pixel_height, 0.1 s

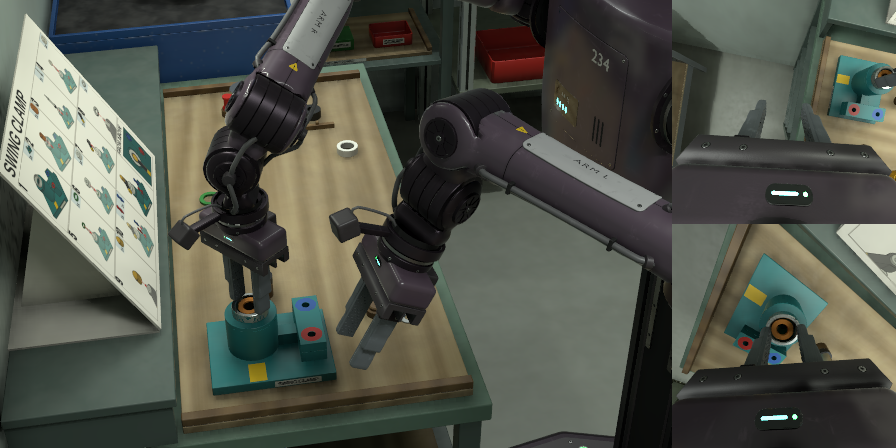R -140 902 1101, 0 100 0, -75 0 66, 34. L -4 821 918, -44 89 -12, -26 0 97, 46. Base. Camera 1010, -2 58 81, 100 3 0

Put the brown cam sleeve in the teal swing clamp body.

R249296107500500500515 L354341189500500500500 B500500500
